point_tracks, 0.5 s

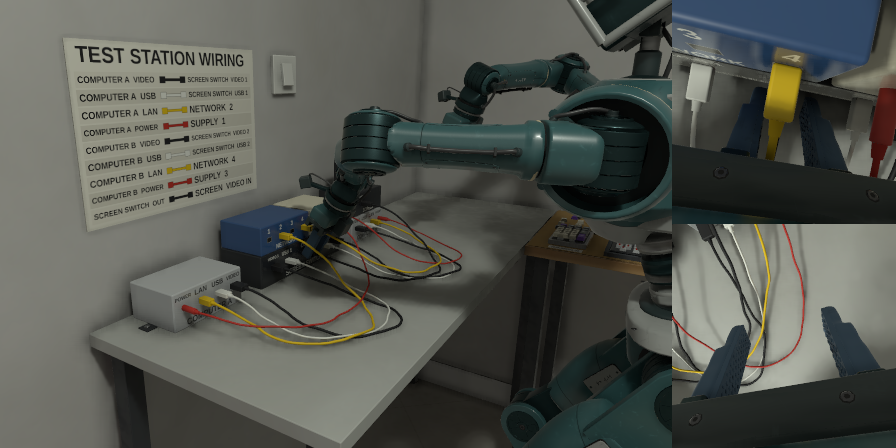R 267 -153 1270, -29 82 49, 67 -20 72, 61. L -51 57 1153, -42 76 49, 54 -22 81, 29. Base. Camera 420, 1 -96 -27
0: (464.7, 114.5, 1.211)
1: (435.8, 161.9, 1.241)
2: (452.8, 158.2, 1.299)
10: (335.2, 206.3, 1.095)
11: (318.3, 245.7, 1.173)
12: (305.7, 251.5, 1.134)
base: (0.000, 0.000, 0.000)

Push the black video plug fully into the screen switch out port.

10: (350.5, 177.2, 1.061)
11: (335.5, 218.7, 1.151)
12: (315.6, 227.1, 1.084)
